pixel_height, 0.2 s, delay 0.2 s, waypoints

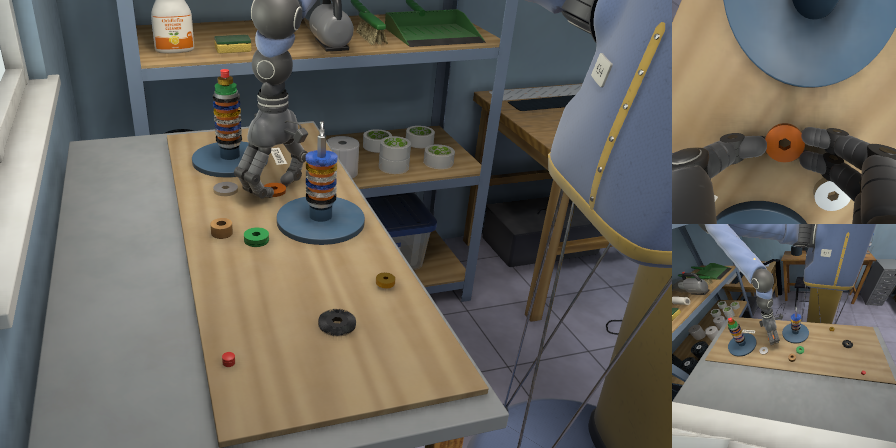R -112 650 1234, -1 100 0, -69 -1 -73, 38, tips 0 -31 159, 15 29 160, -15 30 160. Base. Camera 668, 1 51 86, 100 -2 0

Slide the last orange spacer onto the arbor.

R274175049500500500485t500505498i500496499m500495499 B500500500
